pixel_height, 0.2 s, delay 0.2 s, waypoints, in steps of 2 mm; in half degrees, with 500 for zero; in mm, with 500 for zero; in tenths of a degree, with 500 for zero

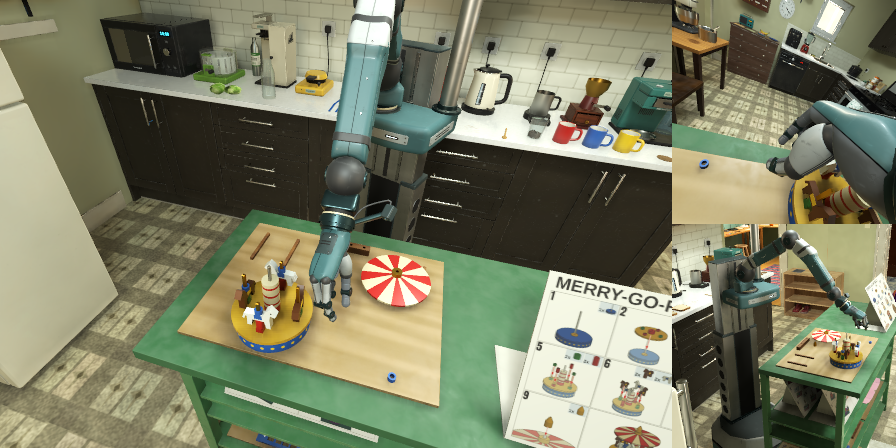R 30 493 408, 23 94 -26, -56 -10 -82, 15, tips 15 25 124, 15 68 126, 6 43 74. Base. Camera 1543, 3 60 80, 100 -5 0

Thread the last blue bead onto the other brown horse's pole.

R365325514508478512501t500500500i500500500m500500500 B501500500
